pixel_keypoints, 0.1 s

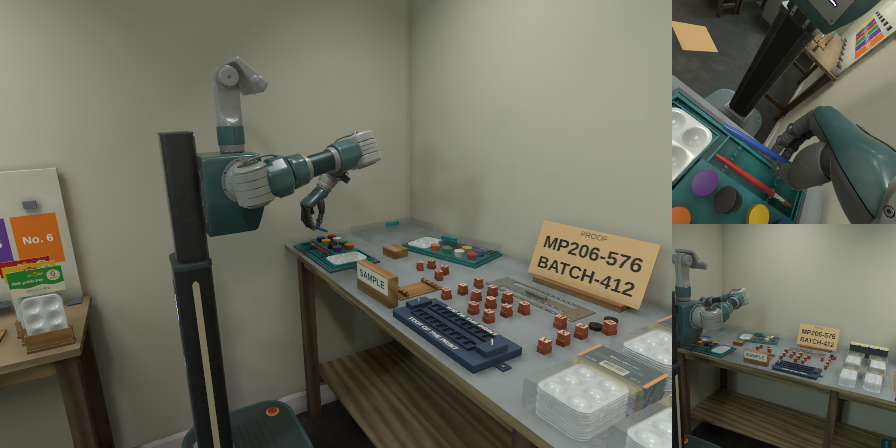R -77 6 1491, 4 97 24, -84 17 -51, 5, tips 15 35 124, 24 55 125, 6 55 125, -10 42 56, -22 42 51. Base. Camera 488, -4 -97 -25

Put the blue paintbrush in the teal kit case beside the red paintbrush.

R474467515478515513474516518t501511497i499494498m500495498r500500500l501500500 B500500500
